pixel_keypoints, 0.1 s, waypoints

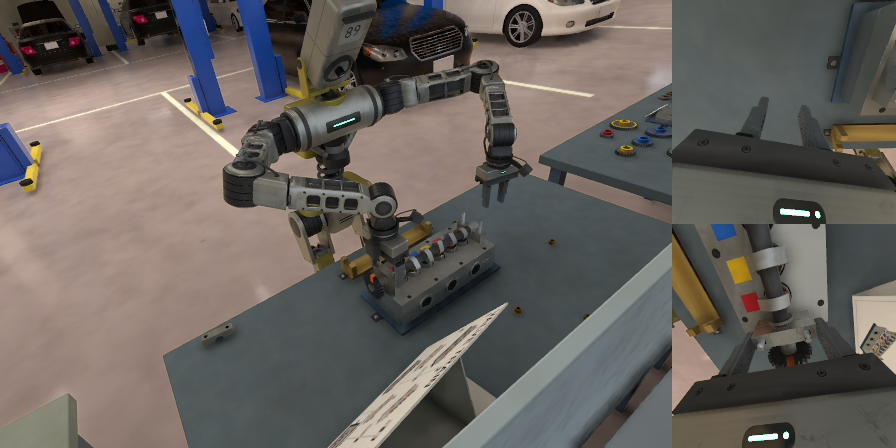R 125 117 890, 14 80 58, 55 42 -72, 81. L 474 -71 1096, 13 81 57, -94 29 -19, 43. Base. Camera 758, -14 -81 -57

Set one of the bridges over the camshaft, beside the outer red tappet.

R547512499536554502564588496 L660410500 B500500500
